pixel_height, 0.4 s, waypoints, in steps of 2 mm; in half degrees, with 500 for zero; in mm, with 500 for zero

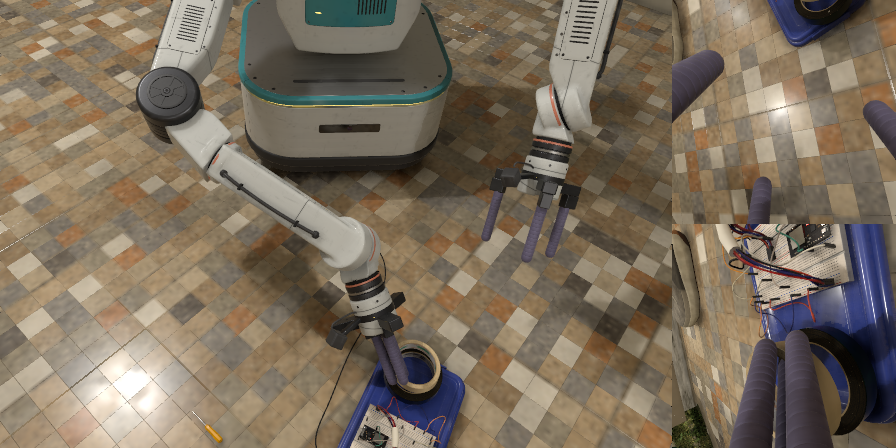R 142 831 358, 38 67 -64, -91 41 -11, 10. L 351 689 535, -18 78 -60, -71 31 63, 116. Camera 915, 3 77 64, 100 -4 0

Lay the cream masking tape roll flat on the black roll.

R398375041500500500498 L520246113500500499500
